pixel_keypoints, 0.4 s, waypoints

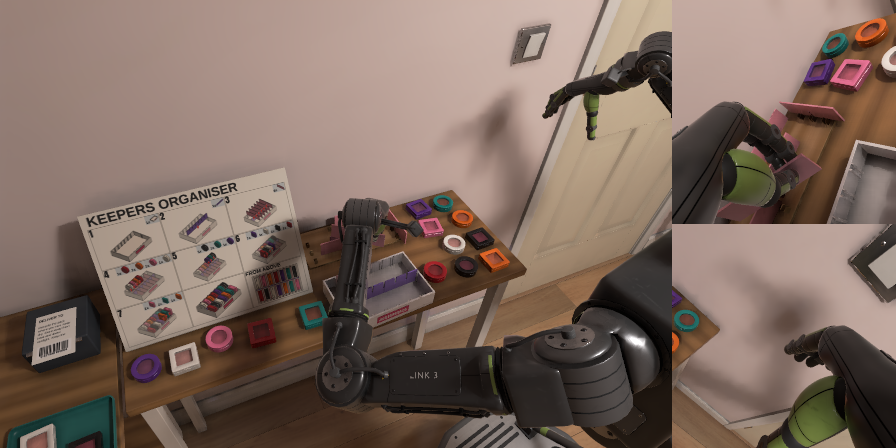R 544 -234 1032, 1 73 69, -54 -58 62, 96, tips 15 -12 123, 21 106 124, 4 106 125, -13 107 122, -28 104 102. L 93 26 1044, 0 60 80, -28 77 -58, 0, tips 15 -40 124, 23 -54 125, 6 -54 125, -10 -43 56, -22 -41 51. Base. Camera 1621, -1 -73 -69

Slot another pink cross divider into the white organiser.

R750276500752366500710334500 L537498443532557442538549441t501489496i499505498m499504497r500500500l500500500 B500500500
